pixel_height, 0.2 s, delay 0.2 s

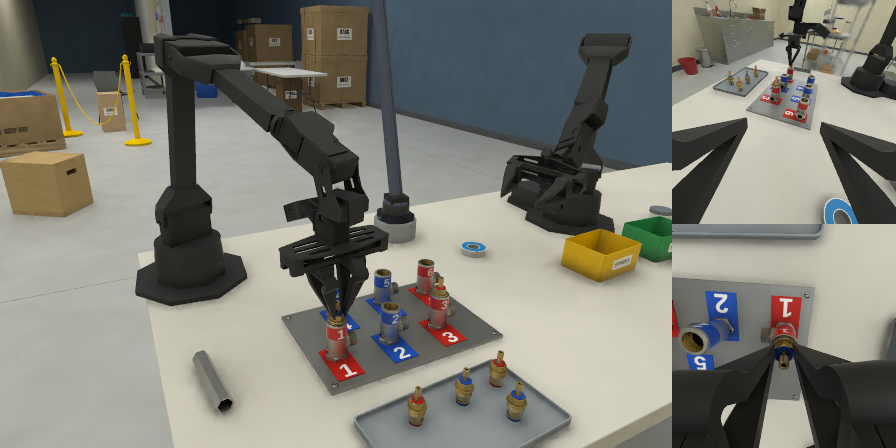R 3 350 556, 1 100 0, -84 1 -54, 16. L 349 281 826, -70 37 -60, -67 -6 74, 66. Camera 440, 0 37 93, 100 0 0

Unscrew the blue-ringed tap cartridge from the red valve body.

R336307090500500500515 L520198159500500500500
